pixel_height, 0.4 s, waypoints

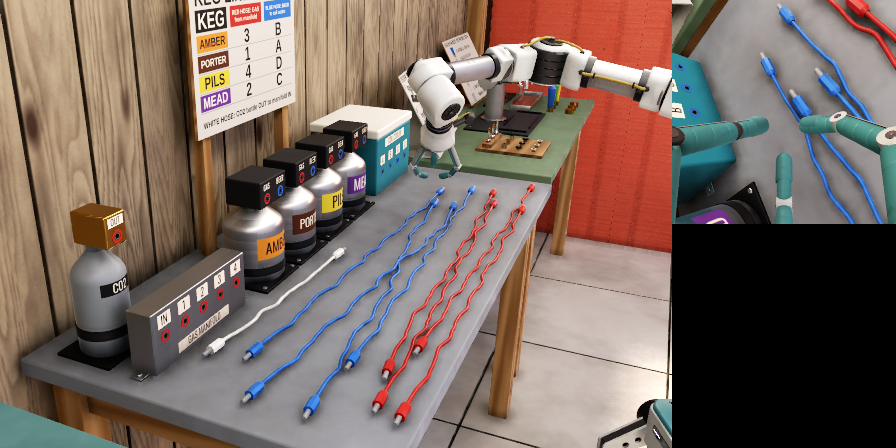R 246 524 1655, 7 75 66, -6 67 -74, 31, tips 0 -22 200, 19 11 200, -19 11 200. Base. Camera 643, 0 37 93, 100 0 0

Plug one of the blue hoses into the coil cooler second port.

R432185078501500500499t500500501i500500500m500500500 B500500500
